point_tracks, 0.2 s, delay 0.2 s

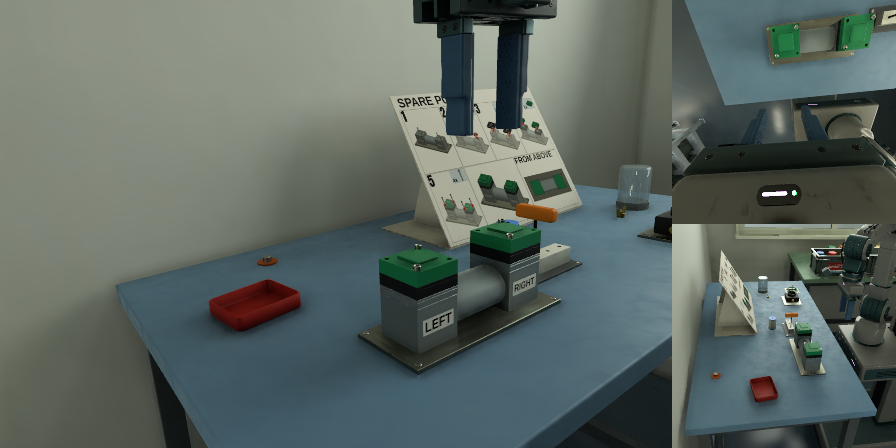R 122 -87 383, 6 96 26, 83 -20 52, 49. Base. Camera 275, -6 -96 -26
0: (487.2, -47.9, 0.352)
1: (454.3, 119.6, 0.366)
2: (511.4, 112.9, 0.401)
base: (0.000, 0.000, 0.000)

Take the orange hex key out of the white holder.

0: (514.0, 11.2, 0.441)
1: (488.5, 144.0, 0.456)
2: (529.3, 137.2, 0.489)
